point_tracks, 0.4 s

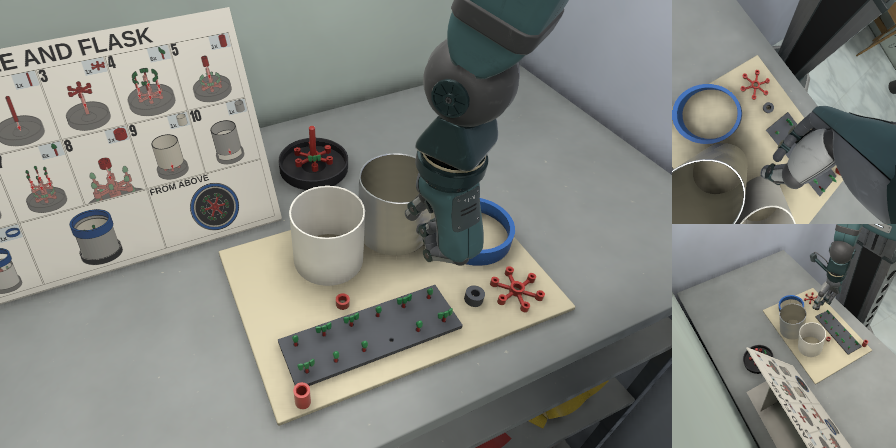R 99 14 634, -34 16 93, 40 91 -2, 5, tips 20 20 125, 20 41 116, 6 40 63. Base. Camera 573, -1 -70 -72
0: (478.4, 217.1, 0.523)
1: (414.8, 225.2, 0.634)
2: (423.5, 244.6, 0.634)
3: (0.020, 0.020, 0.125)
4: (0.020, 0.041, 0.116)
5: (0.006, 0.040, 0.063)
base: (0.000, 0.000, 0.000)

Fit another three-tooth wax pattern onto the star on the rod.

0: (512.3, 299.3, 0.518)
1: (444.1, 295.6, 0.631)
2: (453.4, 314.9, 0.630)
3: (0.020, 0.021, 0.125)
5: (0.006, 0.040, 0.064)
base: (0.000, 0.000, 0.001)
